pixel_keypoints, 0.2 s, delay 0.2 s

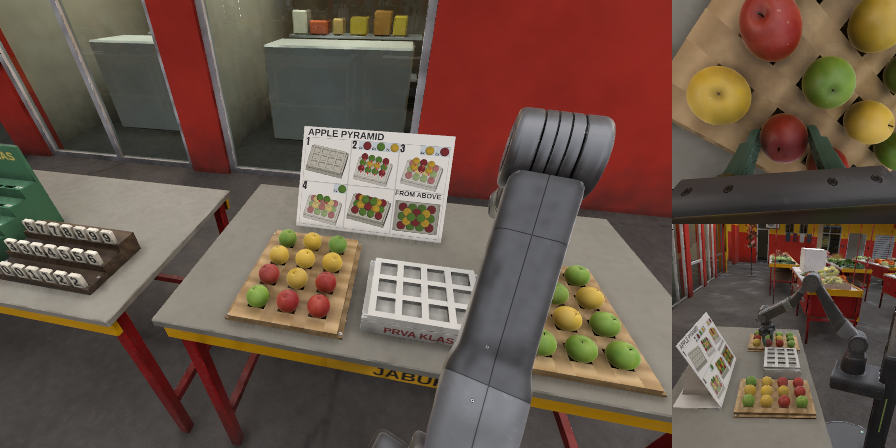R 474 160 804, 11 88 45, 54 33 -78, 55. Base. Camera 626, 0 -81 -59

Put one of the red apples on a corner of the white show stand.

R686508465664562467690581473 B500500500
